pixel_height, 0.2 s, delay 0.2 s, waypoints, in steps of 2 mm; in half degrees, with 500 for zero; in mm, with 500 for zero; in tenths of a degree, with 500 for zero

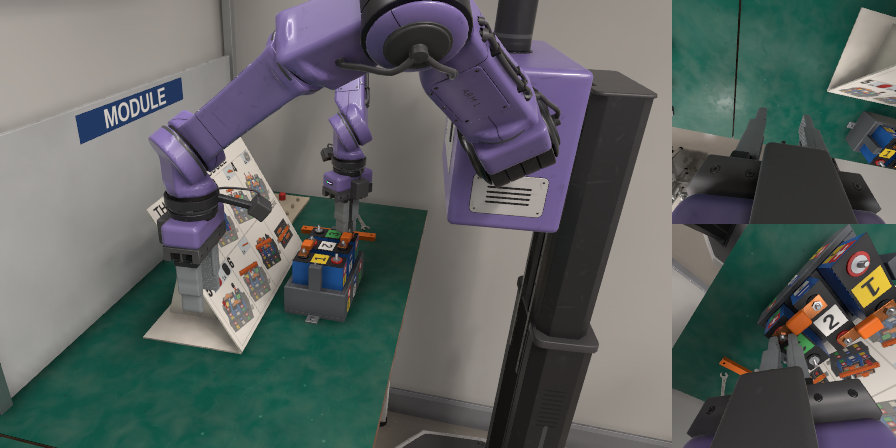R 35 501 1025, -1 100 0, -76 0 -65, 13. L -177 422 640, 0 100 0, 18 0 98, 46. Base. Camera 1435, 1 44 90, 100 -3 0

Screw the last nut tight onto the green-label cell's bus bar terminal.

R347224467500539500489 L200291506500501500500 B500500501
